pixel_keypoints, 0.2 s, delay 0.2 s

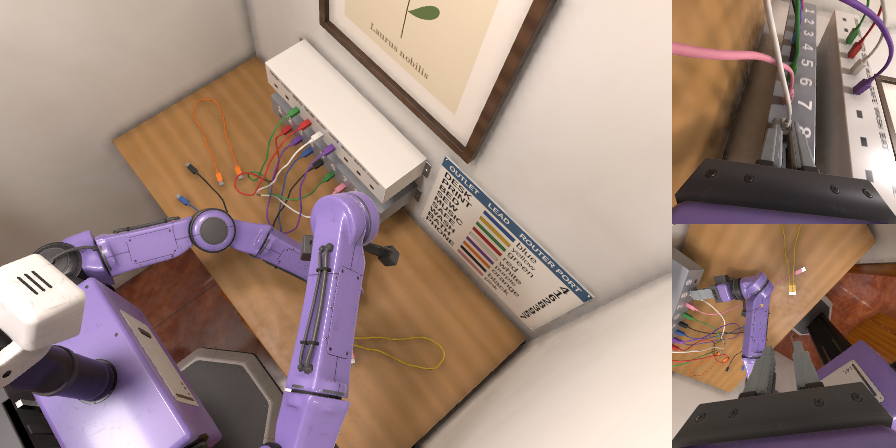R -26 79 858, -18 39 90, -1 92 -40, 27. L 43 -49 1235, 10 -91 40, 1 -40 -92, 12. Base. Camera 1220, 1 -40 -91

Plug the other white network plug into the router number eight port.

R496528500 L510531503517463508517469499 B500500501
